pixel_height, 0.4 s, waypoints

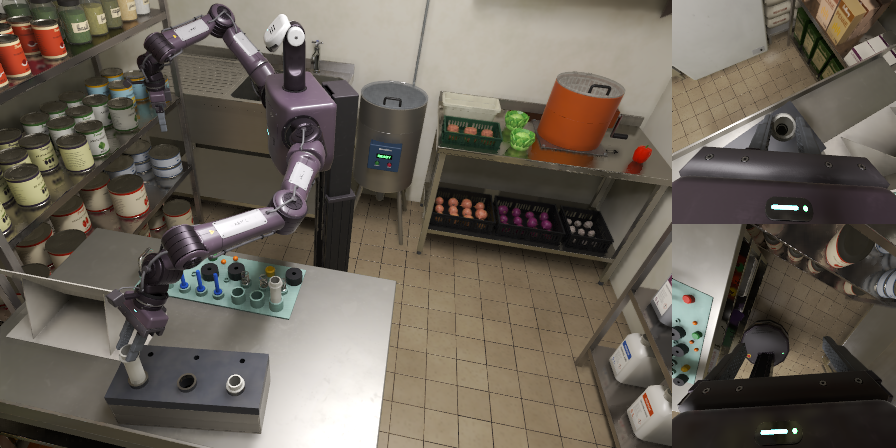R -589 754 1481, 0 100 0, -34 0 94, 110. L -413 855 580, -40 81 -42, -73 0 68, 32. Base. Camera 1109, 4 63 78, 100 -6 0

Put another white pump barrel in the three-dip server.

R162119355 L131358219500500500495 B500500500
